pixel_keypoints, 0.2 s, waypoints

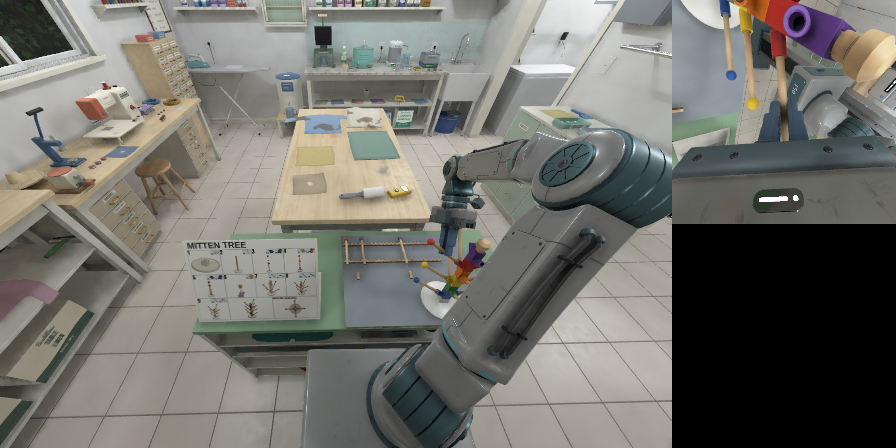R 307 75 627, -13 99 11, 40 15 -90, 9. Base. Camera 1605, 0 -69 -72

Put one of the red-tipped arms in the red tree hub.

R617477505607539498612542511 B500500500
